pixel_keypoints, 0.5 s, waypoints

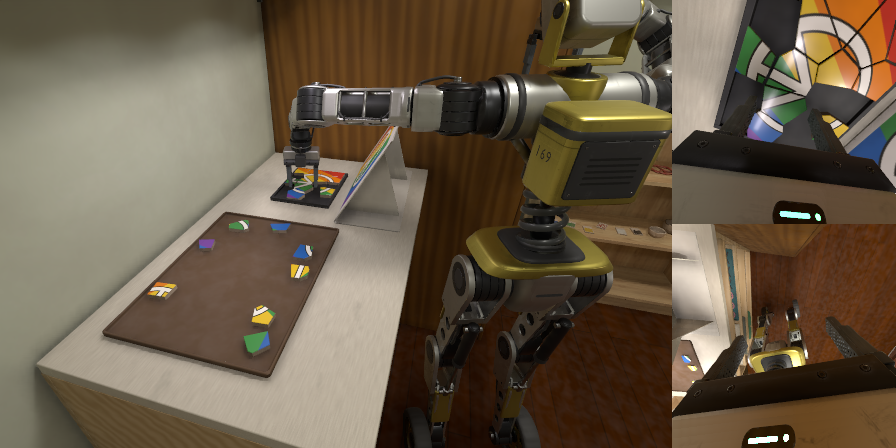R 558 -404 958, 0 84 54, 100 -3 5, 110. L -109 -136 1213, 0 83 55, 100 2 -2, 72. Base. Camera 1441, 0 -84 -54

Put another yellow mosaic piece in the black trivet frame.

R725191500 L451391436466441451440443441 B500500500
